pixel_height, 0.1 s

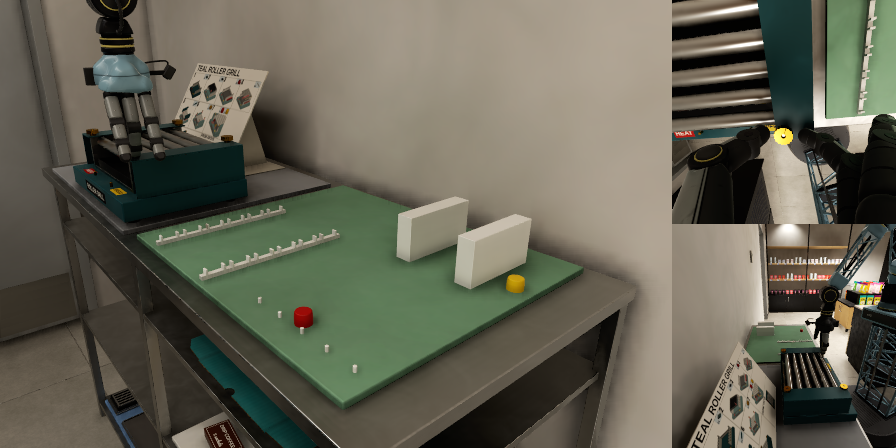R -412 220 1033, -2 100 4, 50 4 -87, 37, tips 0 -31 176, 30 116 164, 0 29 177, -30 124 157. Base. Camera 384, 0 36 93, 100 0 0

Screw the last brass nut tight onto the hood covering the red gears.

R131145161500501500504t500500500i500506495m500504502r500500500 B500500500
